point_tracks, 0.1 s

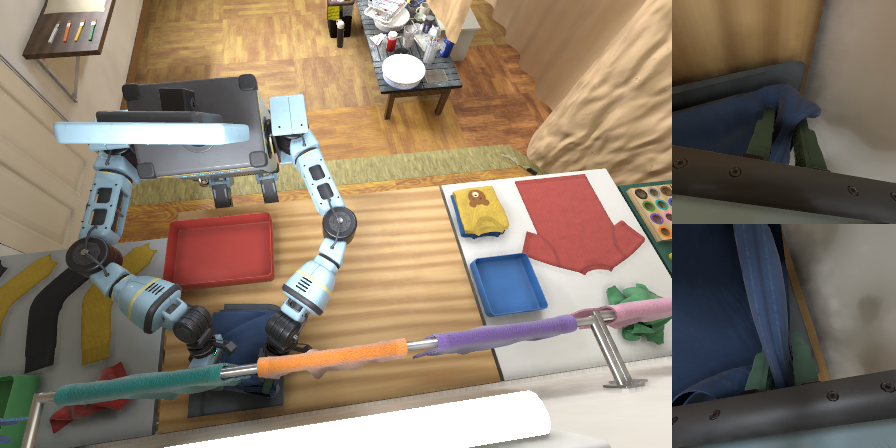R -323 440 888, 19 90 40, -3 41 -91, 17. L -191 448 891, -27 88 39, -2 40 -91, 21. Base. Camera 1835, 2 -43 -90
0: (204.1, 349.0, 0.841)
1: (221.4, 375.3, 0.905)
2: (216.6, 386.7, 0.872)
10: (275.4, 352.4, 0.844)
11: (265.1, 389.7, 0.872)
12: (268.3, 377.0, 0.910)
base: (0.000, 0.000, 0.000)

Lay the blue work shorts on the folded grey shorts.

0: (202.9, 349.7, 0.837)
1: (221.2, 374.3, 0.907)
2: (214.3, 390.4, 0.859)
10: (274.7, 353.2, 0.839)
11: (263.9, 393.0, 0.861)
12: (268.2, 375.8, 0.911)
